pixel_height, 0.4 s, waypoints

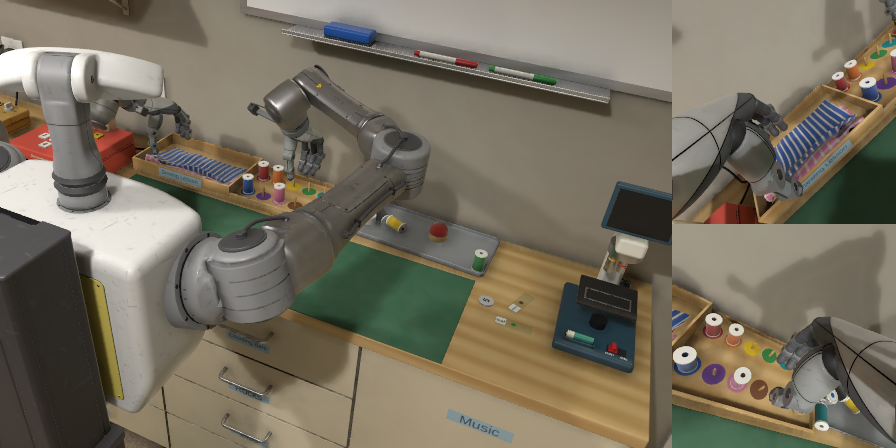R -42 738 1305, -9 100 -3, 55 8 83, 38, tips 14 24 134, 25 78 136, 7 77 135, -11 78 131. L -365 732 1403, 8 99 11, -60 14 -79, 77, tips 11 -4 134, 25 -97 135, 6 -98 135, -12 -98 131. Base. Camera 851, 4 56 83, 100 -7 0

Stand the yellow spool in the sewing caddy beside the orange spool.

R343178117476516457501t500500500i500500500m500499500r500500500 L170141118500500500499t500499499i500500500m500500500r500500500 B500500500
